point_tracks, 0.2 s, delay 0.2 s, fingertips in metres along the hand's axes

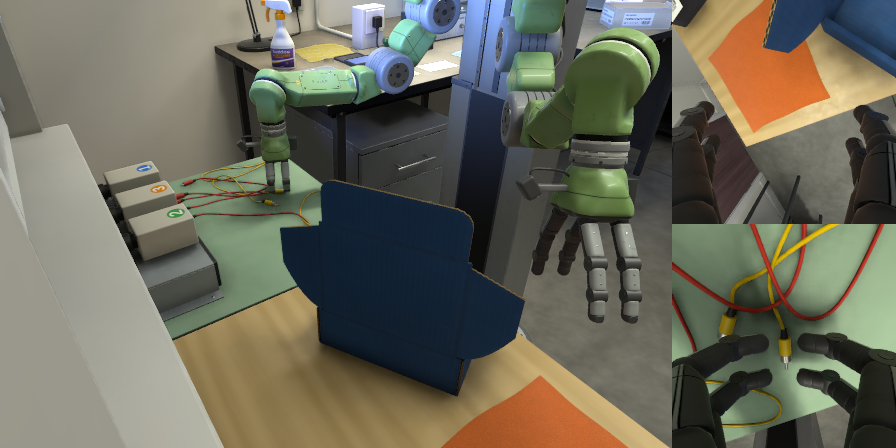R -144 -94 1228, 3 83 55, -12 -55 83, 23, tips 19 -20 131, 18 19 131, -18 19 130, -18 -19 131. L 300 76 593, -2 97 24, -2 -24 97, 126, tips 18 74 147, 18 -74 147, -18 -74 147, -18 74 147. Base. Camera 619, -2 -83 -55
0: (274.1, 142.9, 1.162)
1: (278.9, 190.5, 1.210)
2: (278.5, 182.3, 1.246)
3 thumb: (0.019, -0.020, 0.131)
4 index: (0.018, 0.019, 0.131)
5 middle: (-0.018, 0.019, 0.130)
6 ring: (-0.018, -0.019, 0.131)
10: (591.9, 188.8, 0.565)
11: (550.4, 265.4, 0.664)
12: (611.7, 309.2, 0.523)
13 thumb: (0.018, 0.074, 0.147)
14 index: (0.018, -0.074, 0.147)
15 middle: (-0.018, -0.074, 0.147)
16 ring: (-0.018, 0.074, 0.147)
base: (0.000, 0.000, 0.000)

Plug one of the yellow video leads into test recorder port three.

0: (274.3, 143.9, 1.162)
1: (279.5, 191.3, 1.211)
2: (277.9, 183.3, 1.246)
4 index: (0.018, 0.020, 0.131)
10: (591.9, 188.8, 0.565)
11: (550.3, 265.4, 0.664)
12: (611.7, 309.2, 0.523)
